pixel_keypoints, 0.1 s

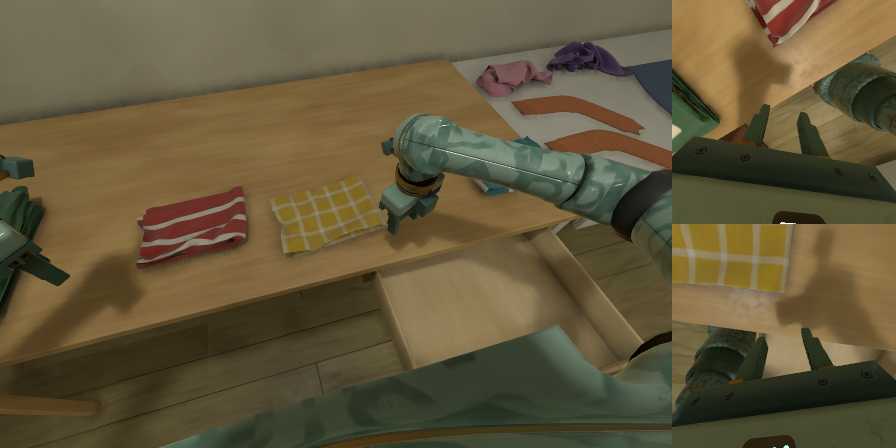R 137 -7 600, 4 53 85, 78 -55 31, 48. L -433 67 439, -1 56 83, 86 42 -28, 39. Base. Head -15 56. Camera 1394, 0 -56 -83

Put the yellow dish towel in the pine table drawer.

R567423545545492539569469535 L136499500
